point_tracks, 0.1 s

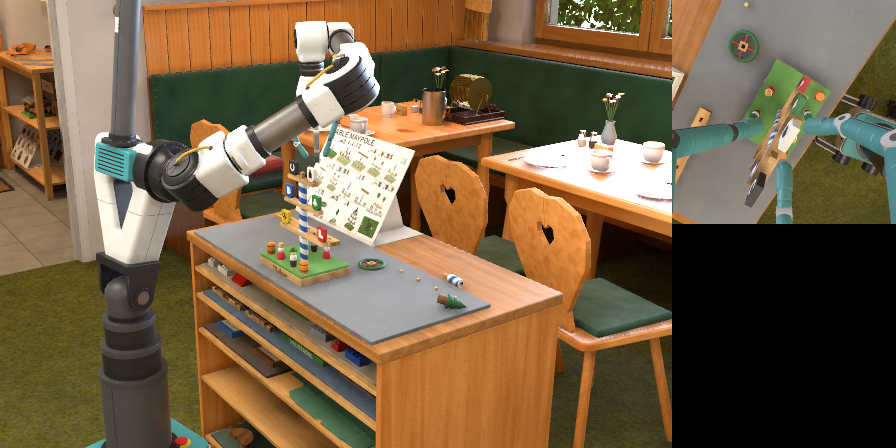R -50 -174 2174, 4 94 35, -82 23 -53, 42, tips 0 -28 200, 23 13 199, -24 14 199. Base. Camera 1628, 0 -95 -32
0: (312.6, 106.9, 2.132)
1: (325.1, 151.6, 2.190)
2: (304.6, 156.2, 2.158)
3: (0.000, -0.028, 0.200)
4: (0.023, 0.013, 0.199)
5: (-0.024, 0.014, 0.199)
base: (0.000, 0.000, 0.000)

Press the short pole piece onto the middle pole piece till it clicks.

0: (342.0, 110.1, 2.143)
1: (352.1, 155.4, 2.198)
2: (331.8, 158.9, 2.165)
3: (0.000, -0.027, 0.200)
4: (0.023, 0.013, 0.200)
